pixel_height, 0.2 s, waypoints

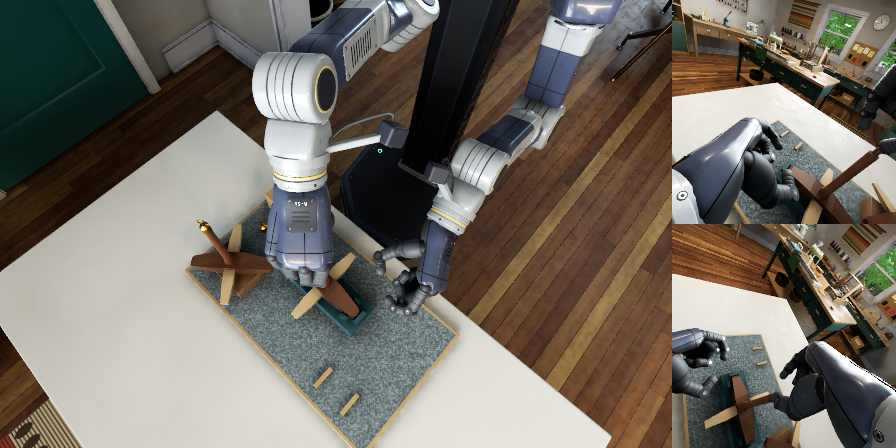R -34 512 183, -1 100 0, -1 0 -100, 10, tips 14 30 123, 16 67 126, 6 43 74, -10 41 66, -22 39 60. L 56 609 178, -80 57 -20, -24 0 97, 19, tips 17 -23 106, 17 -71 108, 6 -43 74, -10 -41 66, -21 -40 60. Base. Camera 733, -2 90 43, 100 2 0

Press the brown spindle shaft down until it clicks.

R318265212501500500505t502494502i500500500m500500500r500500500l500500500 L378288124500500500501t500500500i500499500m500500500l500500500 B500500500
